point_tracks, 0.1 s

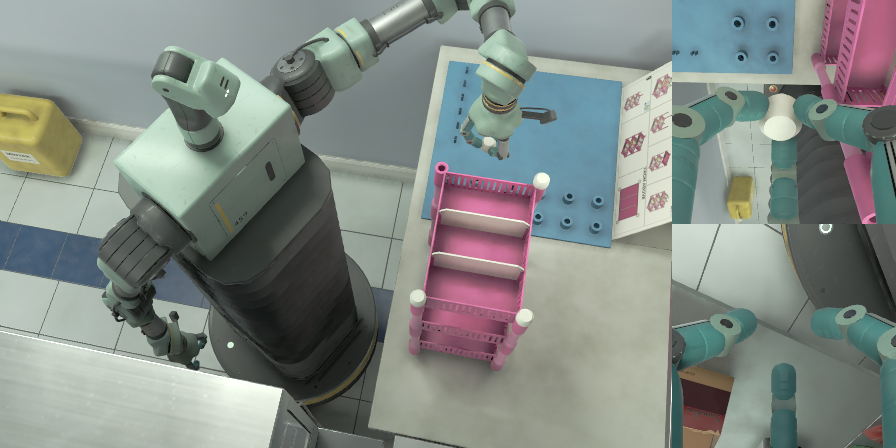R -406 369 2007, 11 32 94, 97 18 -17, 40, tips 0 -28 147, 24 14 147, -24 14 147. L 295 -155 1352, 9 39 92, 33 86 -40, 20, tips 0 15 145, 17 -10 146, -17 -10 146. Base. Camera 2428, -8 -39 -92
0: (179.4, 345.6, 1.894)
1: (182.9, 350.1, 2.012)
2: (202.5, 354.5, 2.002)
3: (0.000, -0.028, 0.147)
4: (0.024, 0.014, 0.147)
5: (-0.024, 0.014, 0.147)
10: (496.1, 108.8, 1.242)
11: (492.8, 151.0, 1.344)
12: (484.1, 134.0, 1.360)
13: (0.000, 0.015, 0.145)
14: (0.017, -0.010, 0.146)
15: (-0.017, -0.010, 0.146)
base: (0.000, 0.000, 0.000)

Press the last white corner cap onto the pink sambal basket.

0: (179.4, 345.6, 1.894)
1: (182.8, 350.0, 2.012)
2: (202.5, 354.4, 2.002)
10: (478.9, 112.4, 1.183)
11: (477.1, 156.4, 1.285)
12: (467.5, 138.4, 1.301)
13: (0.000, -0.011, 0.128)
14: (-0.019, 0.011, 0.115)
15: (0.019, 0.011, 0.115)
